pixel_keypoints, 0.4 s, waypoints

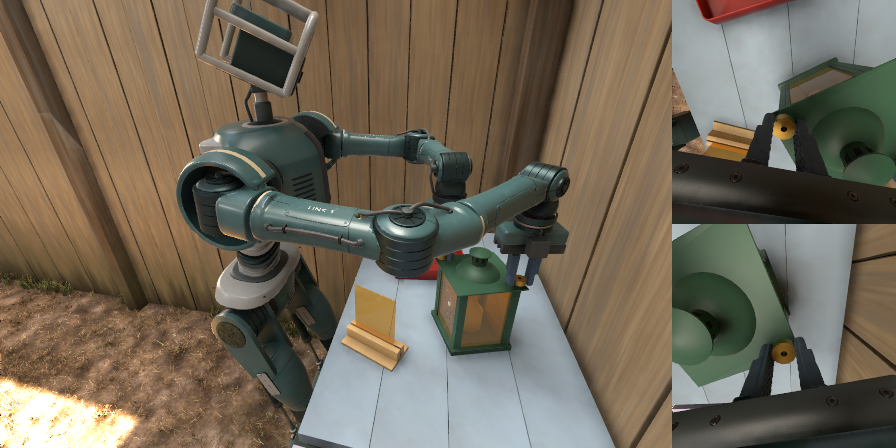R 375 111 657, 7 89 46, 99 -1 -12, 25. L 253 68 756, 6 88 46, 82 22 -53, 23. Base. Camera 614, -6 -89 -45

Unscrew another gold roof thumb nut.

R693502501665575514697583487 L609473499616549486595535511 B500500500
